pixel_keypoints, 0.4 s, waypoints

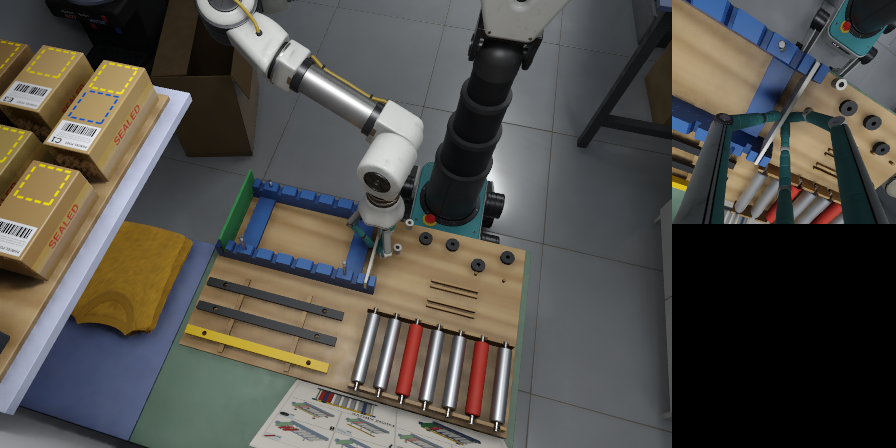R 88 46 1041, 2 48 88, 96 23 -15, 5, tips 0 -11 198, 6 6 198, -5 6 197. Base. Camera 1765, -2 -49 -87

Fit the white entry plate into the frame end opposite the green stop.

R544482470527520474553530470t500483501i517508501m482508502 B500500500
